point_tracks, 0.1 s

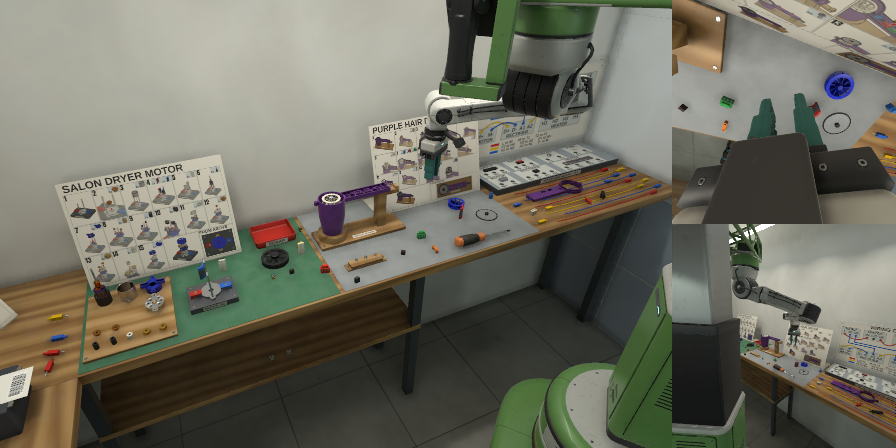R 307 -162 1391, 3 84 55, 61 -45 65, 24. Base. Camera 793, -3 -83 -55
0: (434.2, 137.4, 1.325)
1: (427.2, 175.2, 1.377)
2: (433.6, 170.0, 1.406)
base: (0.000, 0.000, 0.000)

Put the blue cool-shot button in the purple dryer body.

0: (448.6, 139.0, 1.350)
1: (442.0, 176.2, 1.400)
2: (447.0, 170.9, 1.431)
